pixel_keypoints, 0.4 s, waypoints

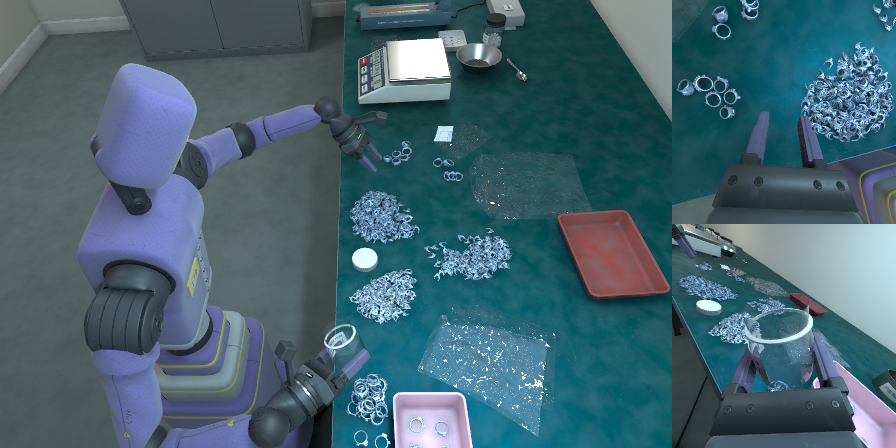R 25 215 806, 72 -56 40, 55 13 -82, 57. L 95 -153 1175, 64 62 45, -36 76 -54, 33. Camera 881, -8 -64 -77

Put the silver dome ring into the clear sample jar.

R461761500503676495525697505 L505349571541394561542374563
